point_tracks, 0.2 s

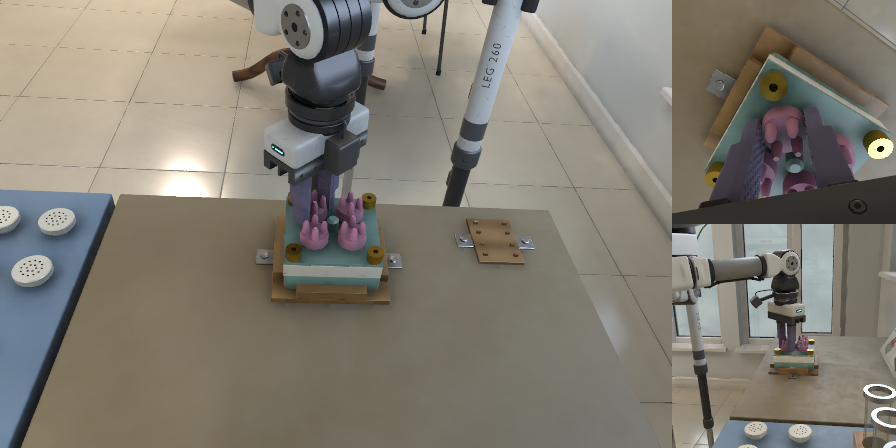R -26 -22 625, -7 72 69, 68 -46 56, 30. Base. Camera 489, 8 -72 -69
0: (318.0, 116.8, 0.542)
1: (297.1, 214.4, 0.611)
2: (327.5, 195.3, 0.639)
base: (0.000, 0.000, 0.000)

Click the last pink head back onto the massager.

0: (317.1, 119.2, 0.543)
1: (306.0, 210.2, 0.620)
2: (318.0, 202.5, 0.631)
